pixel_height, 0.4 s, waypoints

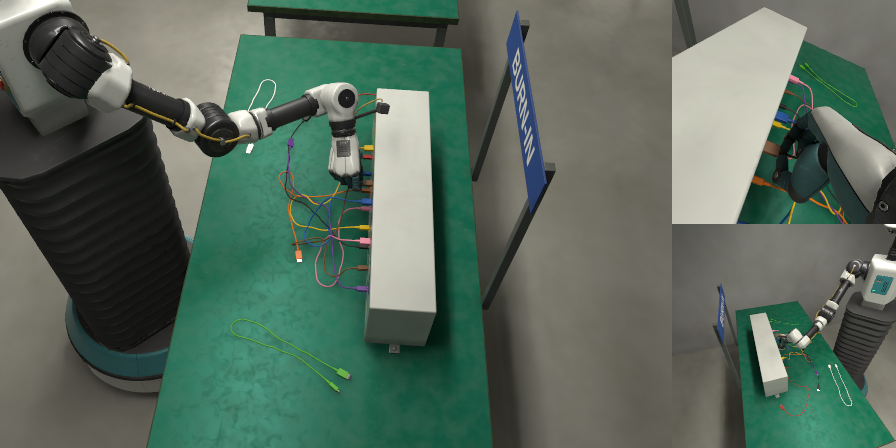R 97 1234 986, 29 96 -4, -14 0 -99, 0, tips 18 34 107, 19 53 110, 7 45 63, -10 42 56, -22 42 51. Base. Camera 1344, 3 82 57, 100 -3 0

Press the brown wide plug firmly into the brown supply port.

R359184110500503501500t503521486i505478482m500500500r500500500l500500500 B499500500
